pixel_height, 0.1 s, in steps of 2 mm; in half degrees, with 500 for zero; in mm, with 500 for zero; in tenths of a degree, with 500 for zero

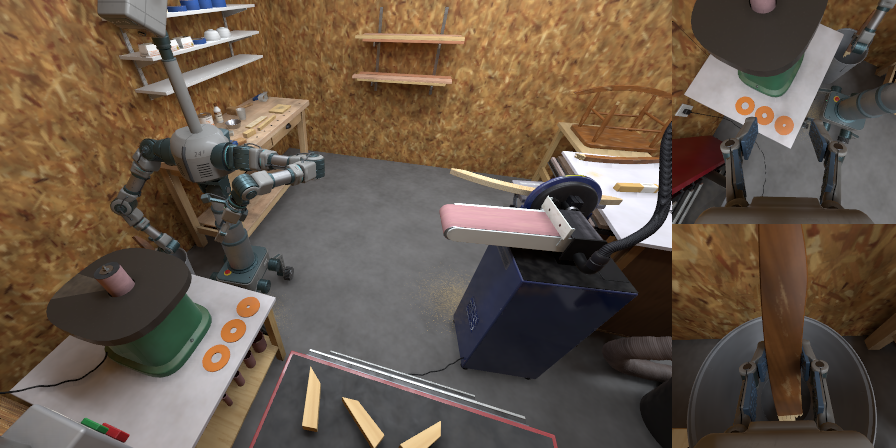R -1141 1224 1151, -83 51 25, 29 0 96, 38. L -422 660 723, -57 82 -7, -12 0 99, 66. Base. Camera 1764, -1 66 75, 100 2 0

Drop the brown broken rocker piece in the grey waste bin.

R153252270500500500462 L220231552500500500500
